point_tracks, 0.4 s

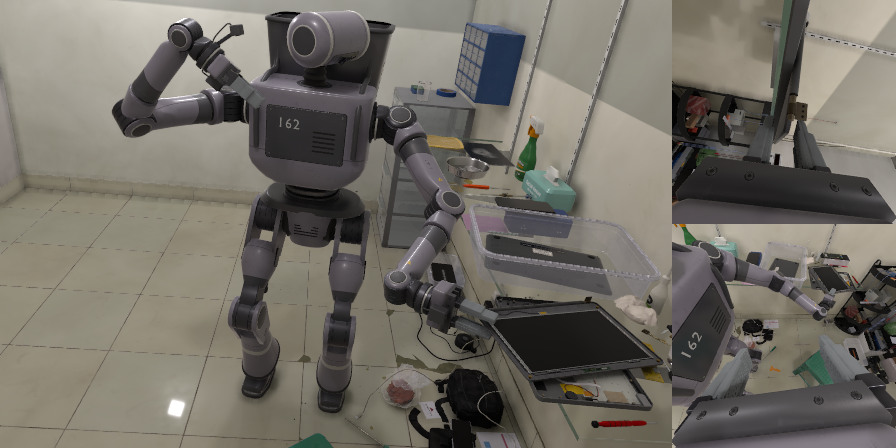R -182 -286 1194, 73 64 24, 10 25 -96, 94. L 311 206 1051, 83 31 -45, 9 -89 -44, 30. Camera 645, 9 -89 -45
0: (215.7, 62.4, 1.165)
1: (257.4, 99.1, 1.249)
2: (254.9, 100.1, 1.139)
10: (433.3, 301.4, 1.106)
11: (490.3, 314.1, 1.040)
12: (484.8, 333.7, 1.062)

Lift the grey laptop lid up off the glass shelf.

0: (215.7, 62.4, 1.165)
1: (257.5, 99.1, 1.249)
2: (255.0, 100.1, 1.139)
10: (442.2, 304.1, 1.100)
11: (500.1, 316.8, 1.035)
12: (494.4, 336.4, 1.057)
